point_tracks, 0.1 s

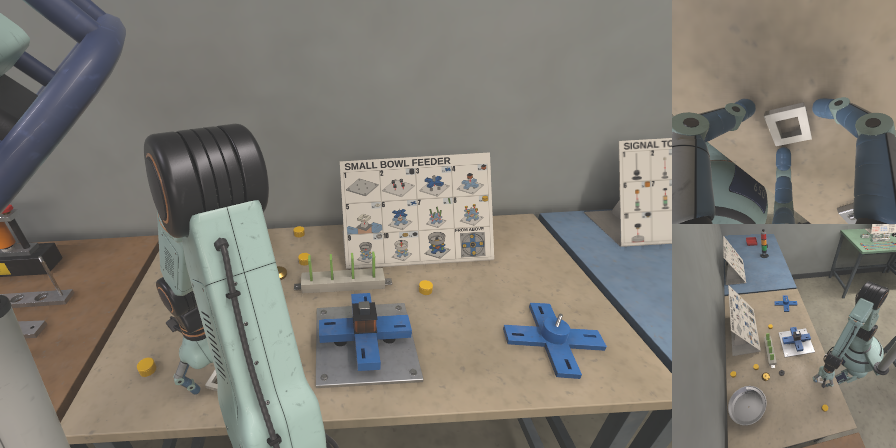R -249 322 821, 4 84 55, 88 -28 37, 66, tips 0 -41 147, 35 20 147, -36 20 146. Base. Camera 718, -5 -84 -54
0: (201.9, 339.0, 0.756)
1: (193.8, 387.2, 0.806)
2: (235.0, 369.4, 0.837)
3: (0.000, -0.041, 0.147)
4: (0.035, 0.020, 0.147)
5: (-0.036, 0.020, 0.146)
base: (0.000, 0.000, 0.000)

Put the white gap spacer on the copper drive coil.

0: (202.1, 339.5, 0.756)
1: (198.7, 385.5, 0.810)
2: (230.5, 371.7, 0.834)
3: (0.000, -0.029, 0.147)
4: (0.025, 0.014, 0.147)
5: (-0.026, 0.015, 0.147)
